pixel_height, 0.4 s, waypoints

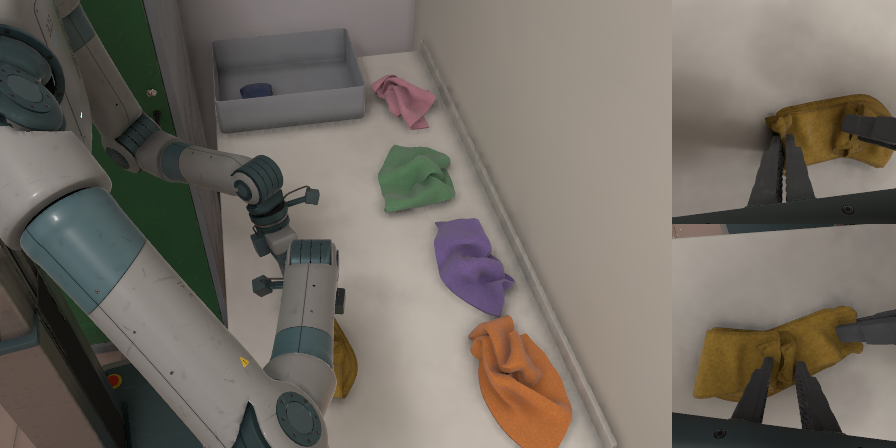R -39 990 651, 2 98 17, 12 -18 98, 30. L -87 1009 747, 24 93 -30, 39 -37 -84, 5. Base. Camera 1029, -1 73 68, 100 1 0

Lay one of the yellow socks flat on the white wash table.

R318320088500500500500 L297296020500500500498 B500500500
